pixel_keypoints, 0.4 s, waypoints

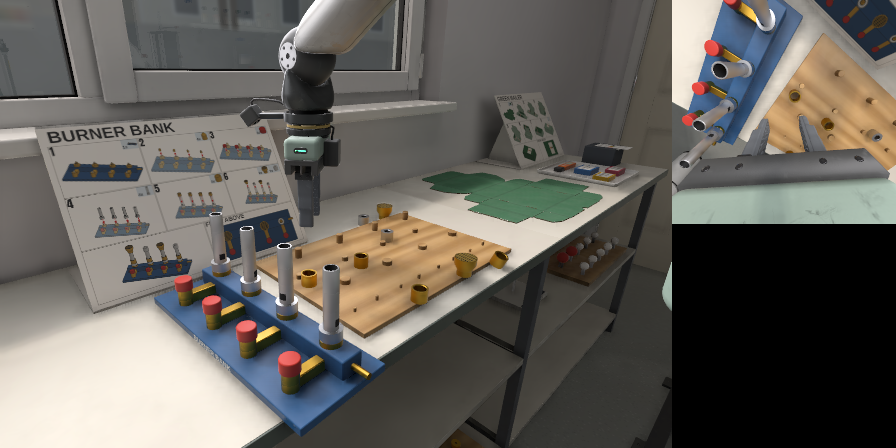R -40 -17 624, -1 93 36, 13 -35 93, 42. Base. Camera 358, 1 -93 -36

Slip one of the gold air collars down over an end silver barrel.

R471450596468564594475541586 B500500500
